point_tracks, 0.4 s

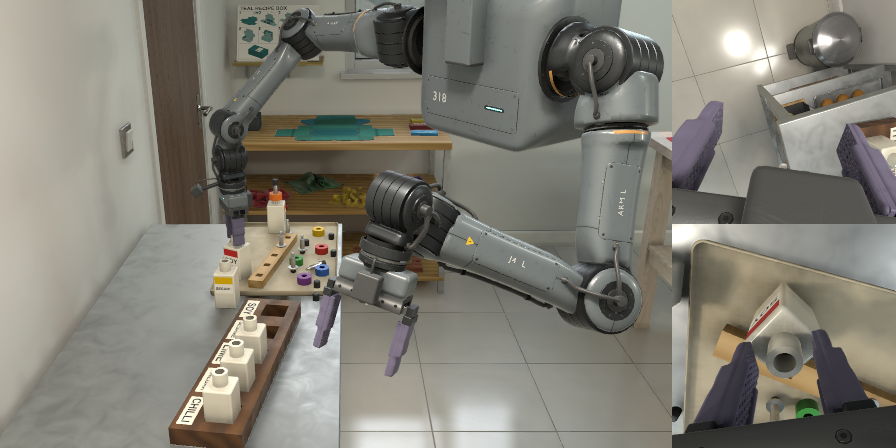R -255 32 1781, 1 93 37, -41 -33 85, 44. L 28 170 935, -26 95 16, -89 -30 33, 94. Camera 1640, -1 -93 -36
0: (231.7, 190.8, 1.737)
1: (238.4, 239.9, 1.753)
2: (231.2, 231.2, 1.808)
10: (379.9, 265.3, 0.915)
11: (318.0, 335.0, 0.954)
12: (395.2, 365.6, 0.916)

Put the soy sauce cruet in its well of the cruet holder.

0: (232.1, 193.3, 1.739)
1: (236.5, 239.6, 1.773)
2: (233.7, 236.2, 1.793)
10: (379.9, 265.3, 0.915)
11: (317.9, 335.0, 0.954)
12: (395.1, 365.7, 0.916)
